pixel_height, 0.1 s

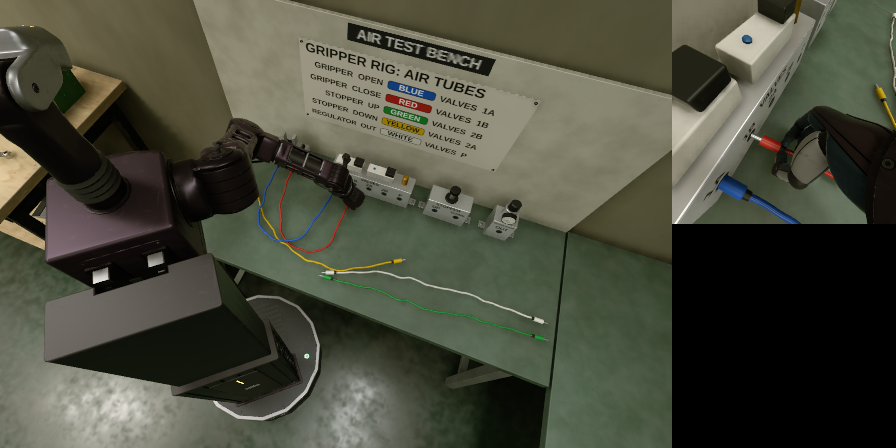R 51 1017 637, -24 86 44, 85 41 -34, 0, tips 14 30 91, 15 47 91, 5 37 53, -9 36 48, -18 35 43. Base. Camera 1046, 1 89 46, 100 -1 0

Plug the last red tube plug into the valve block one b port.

R349194030500500500501t501505498i500496498m500500500r500500500l500500500 B500500500
